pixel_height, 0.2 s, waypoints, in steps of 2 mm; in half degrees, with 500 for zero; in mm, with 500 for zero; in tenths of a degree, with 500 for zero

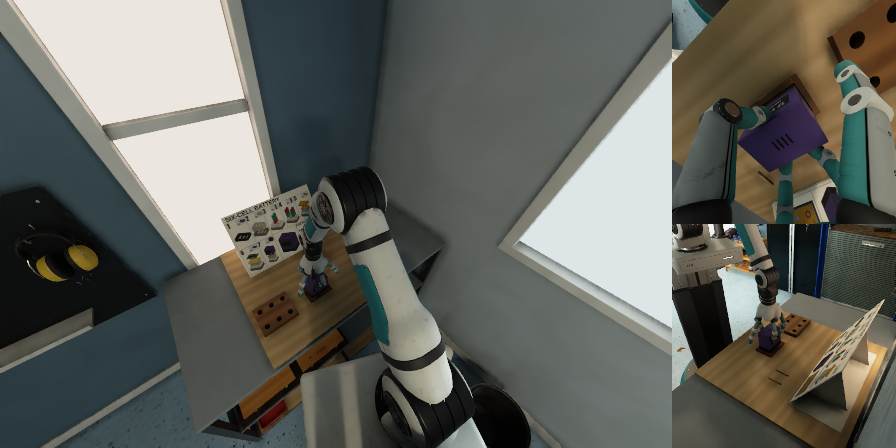R -85 833 526, -1 100 -1, -60 1 80, 57, tips 0 -38 146, 89 -29 145, 19 31 146, -19 31 146, -94 -30 144. Base. Camera 1739, 0 70 71, 100 0 0

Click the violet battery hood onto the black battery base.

R314277452500500500485t500521491i500500500m492485494r508485494l500500500 B500500500
